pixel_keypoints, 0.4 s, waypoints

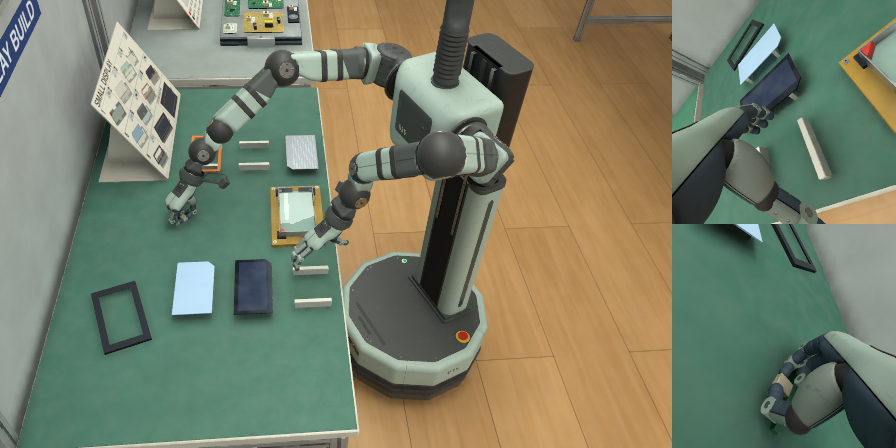R -406 -9 1666, -3 69 73, -70 50 -51, 4, tips 15 26 90, 15 49 91, 5 37 56, -8 34 51. L -37 73 1503, 8 66 75, 92 -34 20, 81, tips 12 27 93, 18 -106 93, 3 -107 94, -10 -107 91. Base. Camera 2004, 4 -69 -72

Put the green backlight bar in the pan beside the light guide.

R341440495350487495346492497t501506498i501495498m500500498r500500498 L478494500t500500500i500500499m500500501r500500500 B500500500
